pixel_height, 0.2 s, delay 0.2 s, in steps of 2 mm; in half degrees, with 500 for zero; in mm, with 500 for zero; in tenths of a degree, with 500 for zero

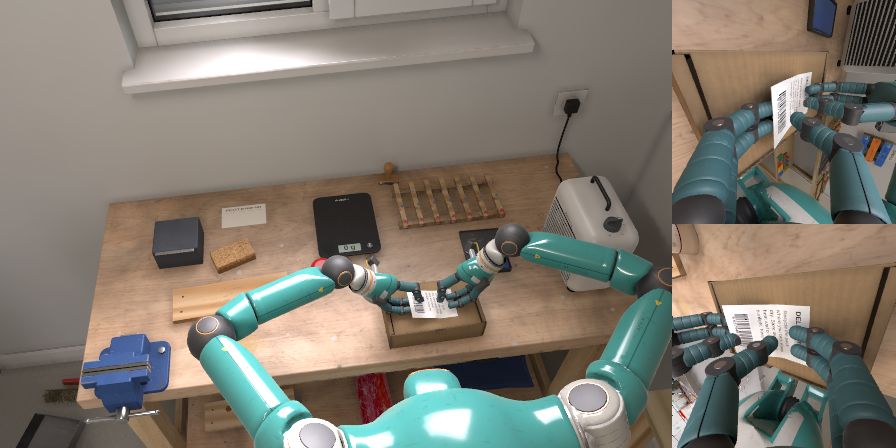R 216 1229 776, -51 86 -7, 85 51 11, 12, tips 0 -15 146, 12 13 146, -12 15 147. L 135 1221 766, 74 67 9, 67 -74 2, 16, tips 0 16 145, 12 -16 147, -12 -18 146. Base. Camera 2194, -3 77 64, 100 4 0

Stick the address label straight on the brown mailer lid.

R446299481499500500508t500500500i500511503m500503501 L401300490500500501498t500500500i500502500m500503500 B500500500
